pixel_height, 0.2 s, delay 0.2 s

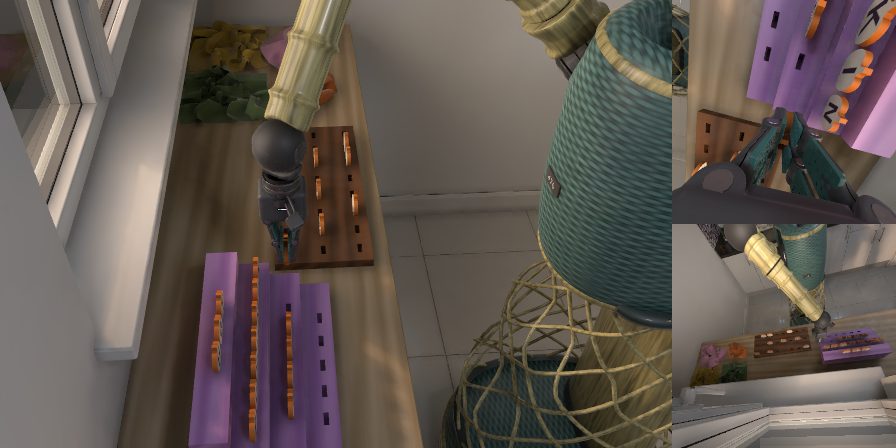R -84 895 880, 0 100 1, -100 0 -6, 7. Camera 1026, 1 69 72, 100 -1 0

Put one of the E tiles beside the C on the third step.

R287281120500500500493
